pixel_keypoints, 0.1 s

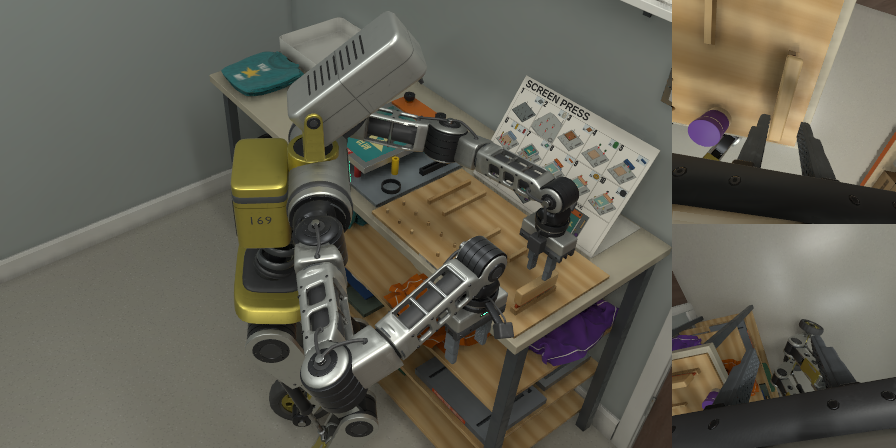R 227 212 1257, 0 75 66, -81 39 -44, 60. L 446 98 1582, 0 75 66, 59 54 -61, 32. Base. Camera 2051, -1 -75 -66

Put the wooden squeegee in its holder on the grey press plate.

R637610500 L711505500710576500692555500 B500500500
